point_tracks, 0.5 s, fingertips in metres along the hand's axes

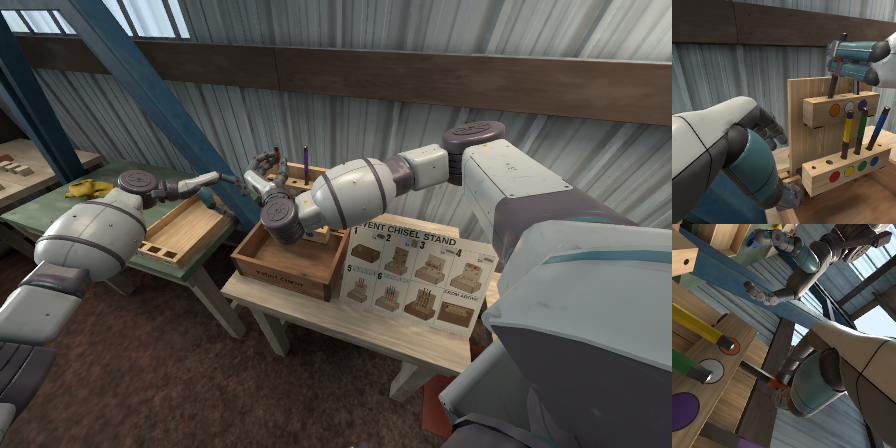R -175 -186 665, 24 -77 58, -97 -20 14, 10, tips 22 41 153, 30 72 155, 6 72 155. L -337 -74 763, 63 52 57, -37 85 -37, 69, tips 21 -13 153, 30 -102 154, 6 -103 154. Base. Head -32 44. Camera 735, 0 -72 -69
0: (258.1, 187.8, 0.594)
1: (280.8, 161.0, 0.663)
2: (271.3, 159.4, 0.667)
3 thumb: (0.022, 0.041, 0.153)
4 index: (0.030, 0.072, 0.155)
5 middle: (0.006, 0.072, 0.155)
10: (201.8, 178.7, 0.695)
11: (228.9, 212.0, 0.747)
12: (242.9, 190.7, 0.780)
13 thumb: (0.021, -0.013, 0.153)
14 index: (0.030, -0.102, 0.154)
15 middle: (0.006, -0.103, 0.154)
base: (0.000, 0.000, 0.000)
head: (-0.560, 0.766)

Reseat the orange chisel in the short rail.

0: (253.1, 168.2, 0.563)
1: (276.6, 146.1, 0.641)
2: (270.2, 145.4, 0.645)
3 thumb: (0.022, 0.054, 0.150)
4 index: (0.030, 0.067, 0.152)
5 middle: (0.006, 0.069, 0.153)
10: (201.9, 179.0, 0.695)
11: (229.0, 212.3, 0.747)
12: (243.0, 191.0, 0.780)
